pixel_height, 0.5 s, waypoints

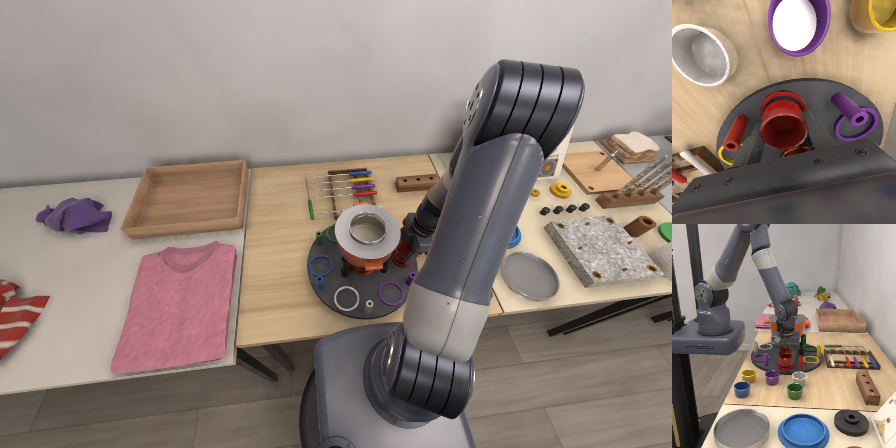R 207 708 405, -18 98 -2, 12 0 -99, 55. Base. Head -7 54. Camera 765, 0 81 58, 100 0 0

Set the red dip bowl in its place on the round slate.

R403252045500499502490 B500500500
